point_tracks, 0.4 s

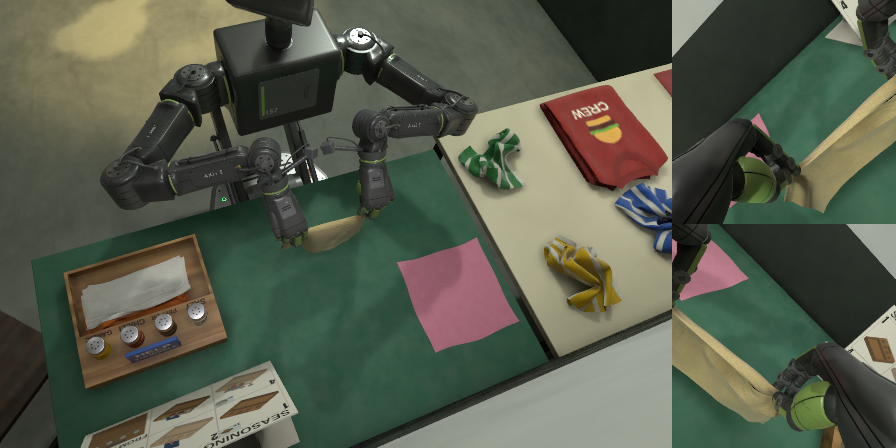R -102 23 1159, -12 44 89, 51 80 -32, 0, tips 18 47 121, 23 59 126, 6 54 124, -10 42 56, -22 42 51. L 68 -34 1209, -11 44 89, -26 -88 40, 0, tips 16 -49 122, 26 -48 125, 6 -48 123, -10 -43 56, -22 -42 51. Base. Camera 1216, 11 -44 -89
0: (293.7, 209.5, 1.052)
1: (289.6, 229.6, 1.162)
2: (293.7, 236.4, 1.156)
3: (0.018, 0.047, 0.121)
4: (0.023, 0.059, 0.126)
5: (0.006, 0.054, 0.124)
6: (-0.010, 0.042, 0.056)
7: (-0.022, 0.042, 0.051)
10: (371.5, 184.3, 1.102)
11: (361.8, 205.7, 1.213)
12: (364.2, 212.8, 1.205)
13: (0.016, -0.049, 0.122)
14: (0.026, -0.048, 0.125)
15: (0.006, -0.048, 0.123)
16: (-0.010, -0.043, 0.056)
17: (-0.022, -0.042, 0.051)
base: (0.000, 0.000, 0.000)

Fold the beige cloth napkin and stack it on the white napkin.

0: (294.6, 209.4, 1.052)
1: (290.3, 229.5, 1.163)
2: (294.5, 236.5, 1.156)
3: (0.017, 0.055, 0.117)
4: (0.022, 0.048, 0.122)
5: (0.005, 0.049, 0.121)
10: (372.3, 184.3, 1.102)
11: (362.5, 205.8, 1.213)
12: (364.9, 212.9, 1.205)
13: (0.017, -0.060, 0.117)
14: (0.020, -0.037, 0.121)
15: (0.006, -0.044, 0.120)
17: (-0.021, -0.041, 0.051)
base: (-0.001, -0.005, 0.000)
